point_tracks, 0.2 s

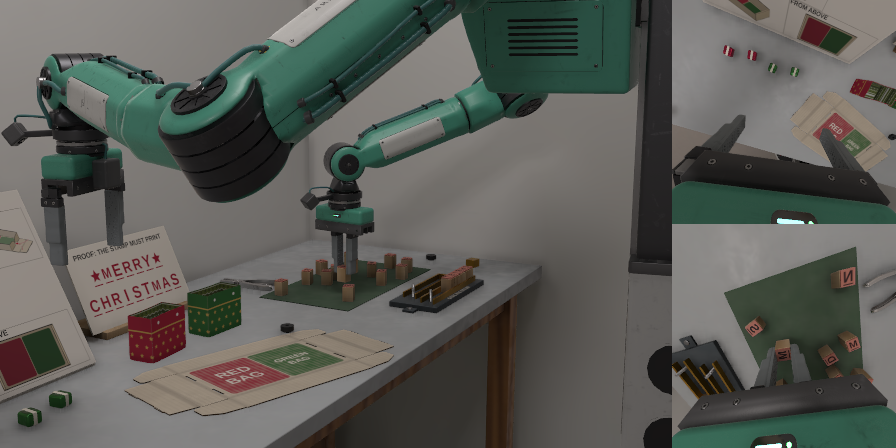R 17 85 1833, 1 98 20, -80 -11 59, 20. L -319 28 1195, 1 98 19, 35 -18 92, 110. Base. Camera 486, -1 -98 -19
0: (343.5, 206.0, 1.809)
1: (351.9, 267.4, 1.821)
2: (335.7, 264.5, 1.844)
10: (81.6, 151.7, 1.173)
11: (116.0, 234.9, 1.255)
12: (55.5, 255.3, 1.136)
base: (0.000, 0.000, 0.000)

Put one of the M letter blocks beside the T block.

0: (346.1, 196.0, 1.804)
1: (350.3, 257.0, 1.821)
2: (342.7, 255.5, 1.834)
10: (81.8, 151.6, 1.172)
11: (116.0, 234.9, 1.255)
12: (55.6, 255.3, 1.136)
